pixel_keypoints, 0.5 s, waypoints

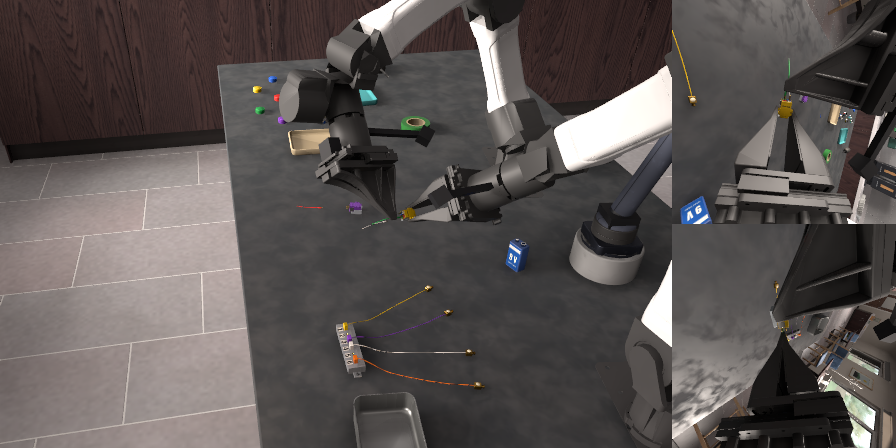R 82 -17 910, 21 96 -20, 50 -28 -82, 0. L 116 -16 920, -65 31 70, -21 -95 22, 16. Camera 599, 1 -82 -57

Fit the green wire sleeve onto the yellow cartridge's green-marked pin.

R538368501 L641440500574467500579497501
